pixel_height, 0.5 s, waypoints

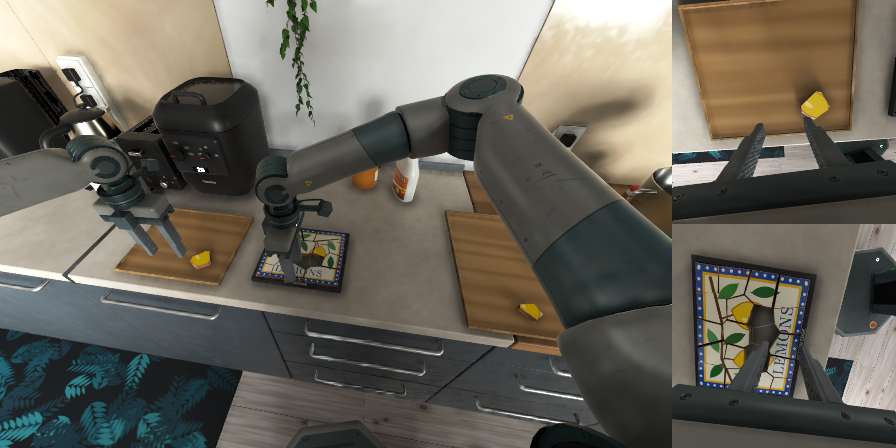R -104 539 371, 0 100 0, -15 0 -99, 51. L -419 513 400, 0 100 0, 100 0 -8, 63. Base. Head -6 46. Camera 585, 0 72 69, 100 0 0

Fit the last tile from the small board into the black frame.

R374272073500491500500 L166249072 B500500500 E501500
